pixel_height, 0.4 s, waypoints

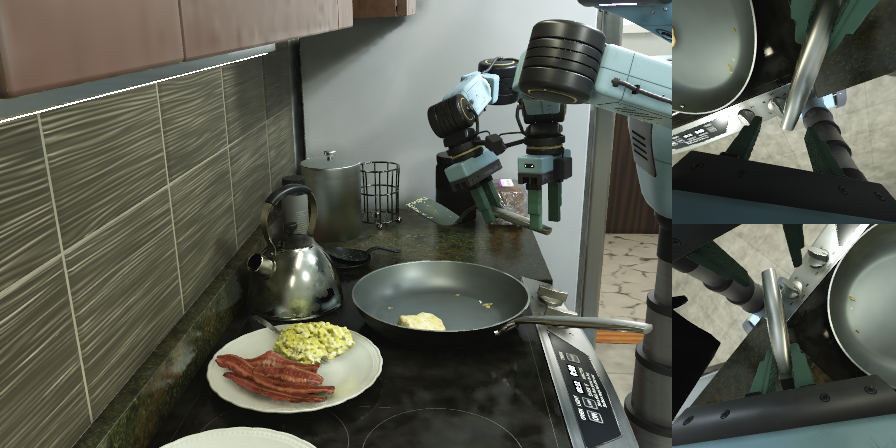R 292 387 1247, 38 90 -20, -70 13 -71, 20. L 368 374 1165, 4 100 -8, 69 3 72, 60. Camera 517, -1 30 95, 100 4 0

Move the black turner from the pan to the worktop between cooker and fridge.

R478218096505504505481 L544207165500495501537
